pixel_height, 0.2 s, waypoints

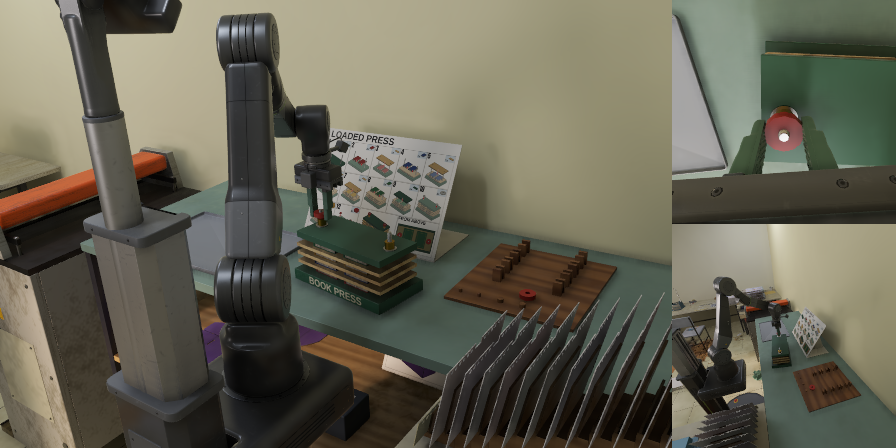R -75 602 1515, 0 100 0, 78 0 -62, 33. Base. Camera 760, -3 39 92, 100 7 0

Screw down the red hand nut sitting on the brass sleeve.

R320212158500590500490 B500500500
